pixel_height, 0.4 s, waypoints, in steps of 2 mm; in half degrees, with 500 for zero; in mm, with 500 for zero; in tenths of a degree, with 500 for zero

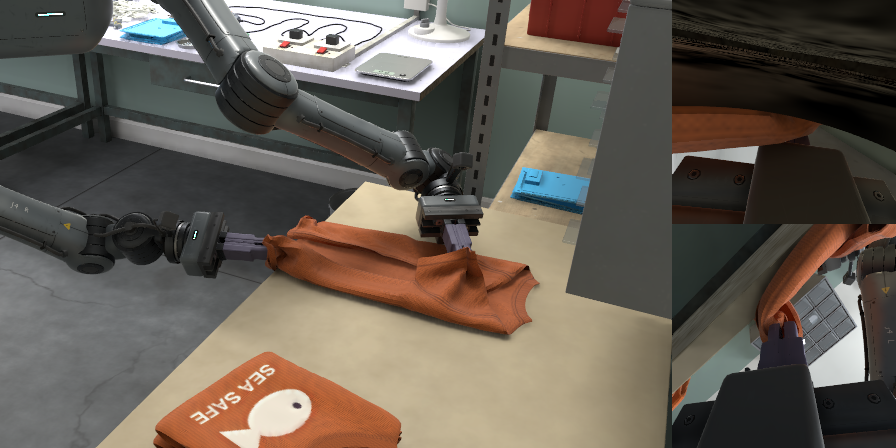R -88 587 1002, 98 -5 -17, 13 -47 87, 3. L 215 569 963, 13 24 -96, 99 0 13, 2. Base. Camera 1366, 2 47 88, 100 -4 0

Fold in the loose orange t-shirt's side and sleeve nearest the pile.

R264248388483501502503 L463257397500500500498 B500500500
